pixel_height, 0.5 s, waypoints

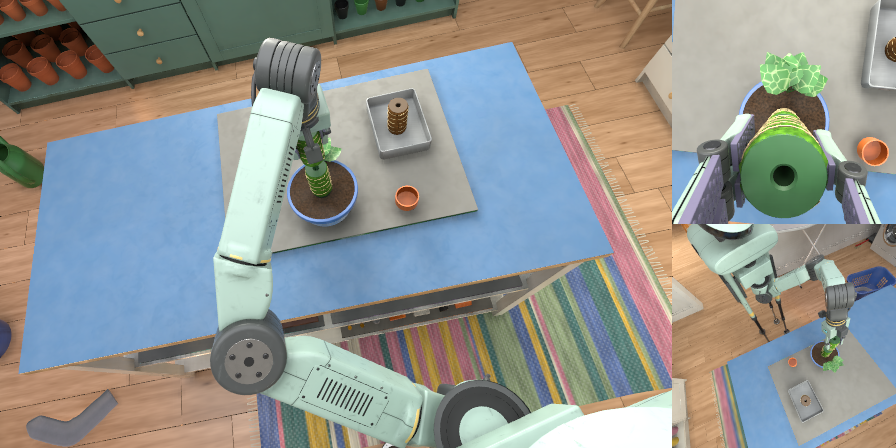R -116 627 431, -7 97 24, 96 0 28, 46. Base. Camera 899, -9 92 38, 99 10 0

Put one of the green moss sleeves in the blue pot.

R310152232500500500494 B500500500
